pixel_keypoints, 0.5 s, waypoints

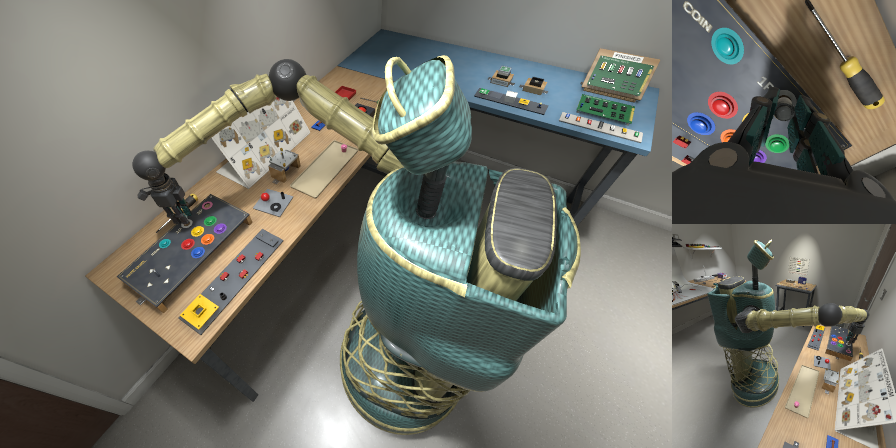R -537 -29 1178, 5 62 78, 5 -79 62, 24. Base. Camera 980, -5 -61 -79

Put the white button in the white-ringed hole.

R332453507346492513348486500 B500500500
